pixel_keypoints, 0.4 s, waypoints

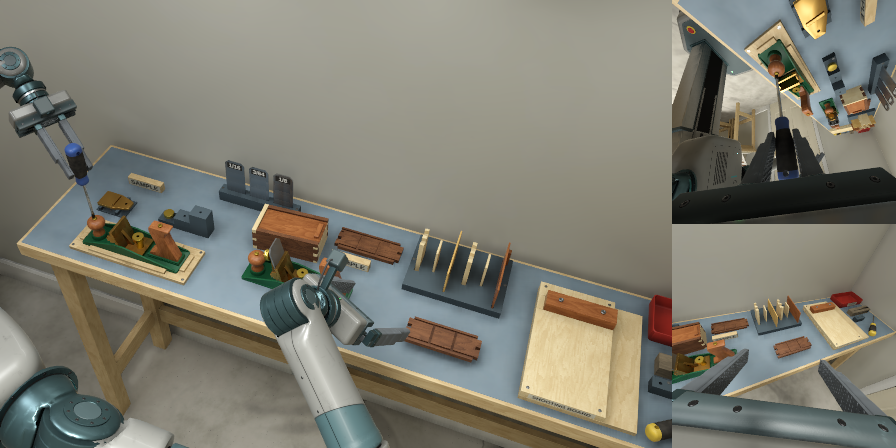R 68 154 1195, 52 12 84, 67 55 -49, 128. L -555 -120 1439, 54 84 0, 73 -47 50, 32. Base. Camera 1200, 4 -69 -72

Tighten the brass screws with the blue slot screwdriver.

R502625500 L220345505248415495239421507 B500500500
